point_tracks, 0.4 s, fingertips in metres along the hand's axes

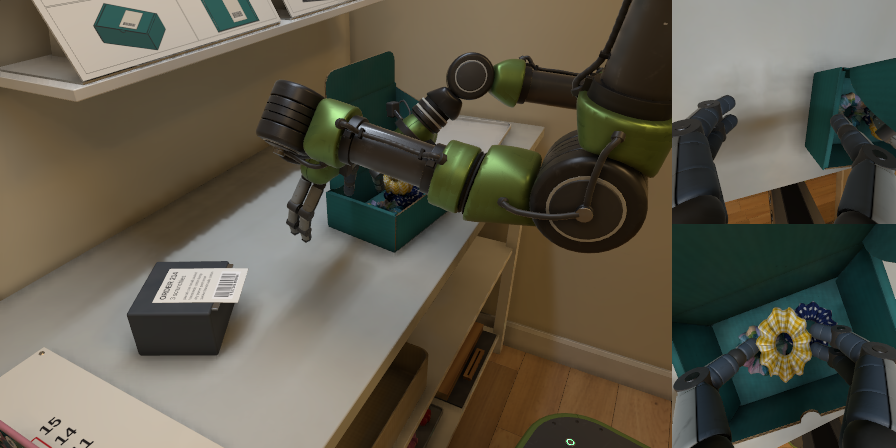R 110 -81 991, -21 60 77, 82 -33 47, 53, tips 0 -35 141, 12 35 142, -12 35 142. L -17 -25 857, -3 65 76, 63 -57 52, 105, tips 0 62 145, 12 -60 147, -12 -60 147. Base. Camera 1289, -4 -86 -51
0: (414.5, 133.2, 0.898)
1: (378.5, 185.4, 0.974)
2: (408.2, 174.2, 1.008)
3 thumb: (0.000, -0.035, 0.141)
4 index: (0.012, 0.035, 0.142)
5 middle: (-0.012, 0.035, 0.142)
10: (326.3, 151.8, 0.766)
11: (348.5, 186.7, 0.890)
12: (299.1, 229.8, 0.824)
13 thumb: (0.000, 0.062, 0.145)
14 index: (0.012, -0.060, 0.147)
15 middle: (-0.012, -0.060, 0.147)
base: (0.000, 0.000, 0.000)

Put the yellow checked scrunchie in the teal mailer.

0: (414.3, 144.5, 0.909)
1: (381.6, 193.9, 0.988)
2: (404.9, 185.0, 1.016)
3 thumb: (0.000, -0.031, 0.140)
4 index: (0.012, 0.031, 0.141)
5 middle: (-0.012, 0.032, 0.141)
10: (326.2, 151.9, 0.766)
11: (348.4, 186.7, 0.890)
12: (298.9, 229.9, 0.824)
13 thumb: (0.000, 0.061, 0.145)
14 index: (0.012, -0.061, 0.147)
15 middle: (-0.012, -0.061, 0.147)
